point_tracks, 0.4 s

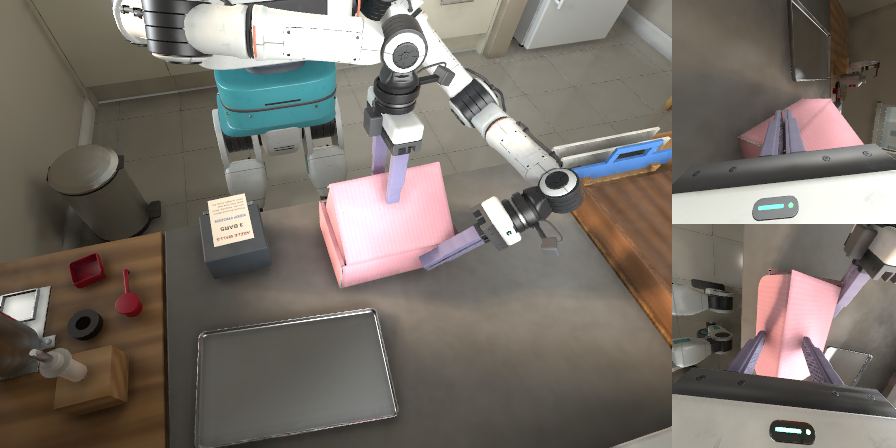R 93 -78 729, 1 65 76, 26 73 -63, 69. L 179 72 752, -79 50 35, -54 -33 -77, 6. Base. Camera 1473, 2 -56 -83
0: (390.8, 127.8, 0.638)
1: (376.6, 166.4, 0.757)
2: (392.8, 197.7, 0.701)
10: (485.0, 229.8, 0.711)
11: (425.1, 258.6, 0.743)
12: (429.9, 262.0, 0.762)
base: (0.000, 0.000, 0.000)

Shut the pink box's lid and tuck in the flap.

0: (391.2, 138.9, 0.646)
1: (377.5, 175.9, 0.764)
2: (393.5, 207.1, 0.708)
10: (483.0, 228.1, 0.714)
11: (423.1, 256.4, 0.745)
12: (428.3, 260.2, 0.767)
